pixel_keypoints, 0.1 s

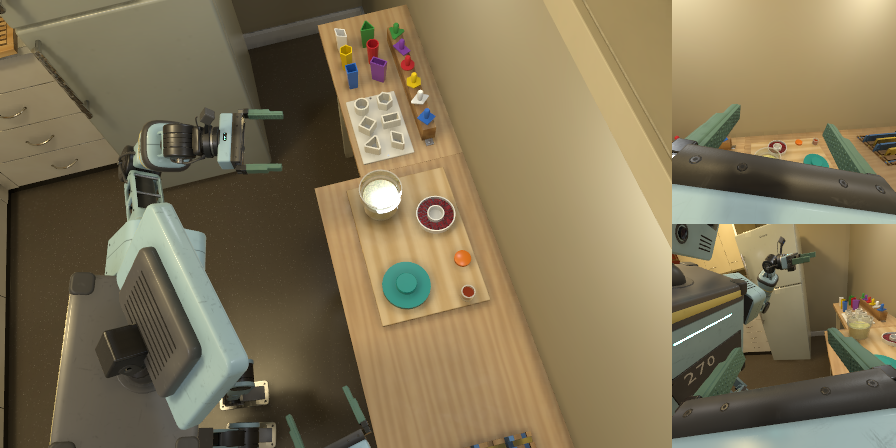R -32 352 1083, -42 -78 46, 90 -43 8, 110. L -126 -177 1202, 100 -1 -1, 1 96 -27, 110. Base. Camera 1456, -8 -40 -91

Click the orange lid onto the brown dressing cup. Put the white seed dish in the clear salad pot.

R509858500 L385376501440417500441334500 B511524506
